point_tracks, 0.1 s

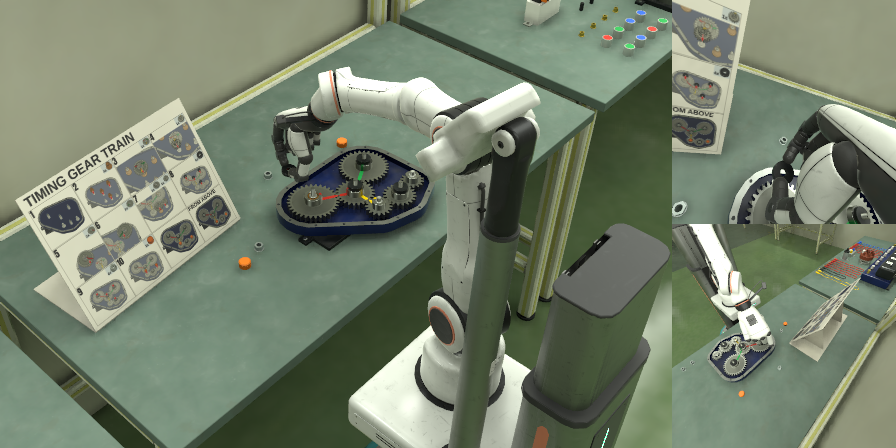R -102 -113 1934, -11 82 57, -45 -55 70, 13, tips 25 42 155, 25 88 156, 9 64 89, -14 61 80, -32 60 72. Base. Camera 1322, 0 -74 -67
0: (292.9, 122.8, 1.865)
1: (291.6, 175.0, 1.922)
2: (285.4, 167.3, 1.945)
3: (0.025, 0.042, 0.155)
4: (0.025, 0.088, 0.156)
5: (0.009, 0.064, 0.089)
6: (-0.014, 0.061, 0.080)
7: (-0.032, 0.060, 0.072)
base: (0.000, 0.000, 0.000)

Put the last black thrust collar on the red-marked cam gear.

0: (312.0, 128.2, 1.866)
1: (309.9, 179.7, 1.923)
2: (305.8, 175.3, 1.938)
3: (0.025, 0.051, 0.151)
4: (0.026, 0.081, 0.154)
6: (-0.015, 0.061, 0.080)
7: (-0.031, 0.060, 0.072)
